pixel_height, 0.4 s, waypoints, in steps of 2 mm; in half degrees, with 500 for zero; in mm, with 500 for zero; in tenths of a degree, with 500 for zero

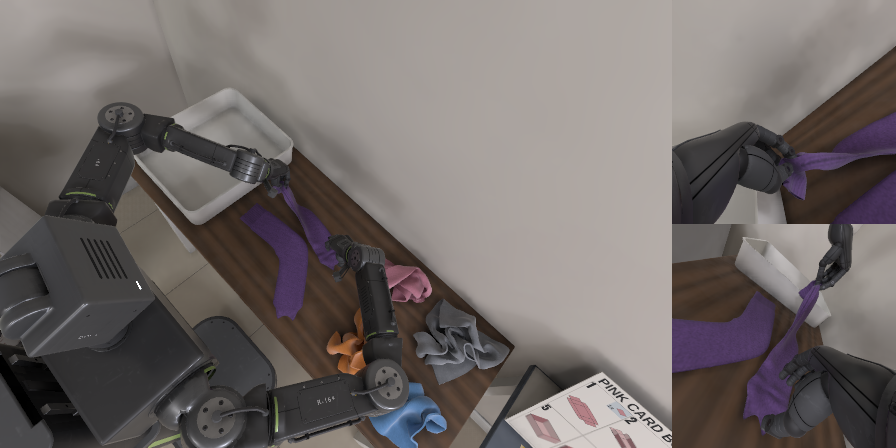R 118 962 383, 0 100 -1, -50 0 86, 46, tips 12 10 104, 18 69 106, 3 69 105, -10 69 102, -23 71 92. L -59 876 567, 0 100 0, -62 0 -78, 0, tips 14 -42 100, 25 -46 104, 4 -47 104, -10 -42 102, -23 -44 92. Base. Camera 1828, 11 89 45, 99 -13 0

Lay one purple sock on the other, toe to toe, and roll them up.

R332258406501489499504t500498500i500501500m500501500r500501500l500501500 L278184476t503480487i491515492m500508496l500499500 B500500500
